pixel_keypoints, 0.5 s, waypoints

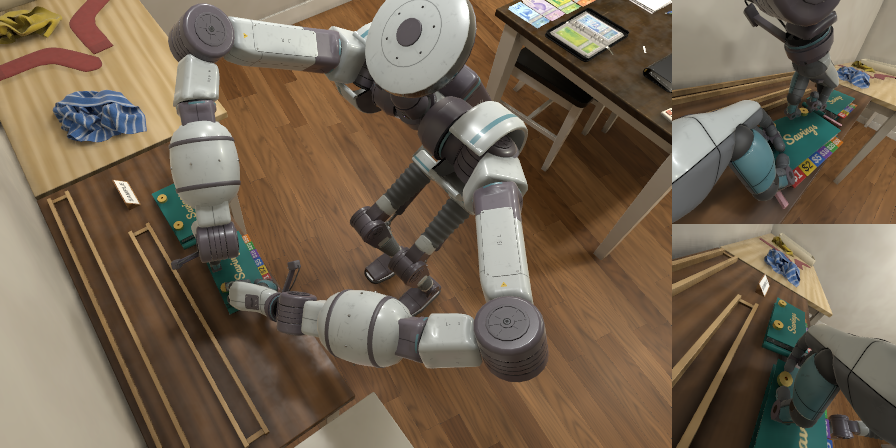R -324 80 1370, -2 56 83, -38 -77 51, 17, tips 24 31 133, 26 80 135, 9 56 80. L -211 152 1331, -5 -10 99, 100 -5 4, 0, tips 26 -44 130, 28 -72 132, 9 -55 87. Camera 1218, 1 -55 -83

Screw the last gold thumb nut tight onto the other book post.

R365506500382545505367542495t500500500i500505499m500499511 L411605502422588502412589502t498504503i499495502m500500498
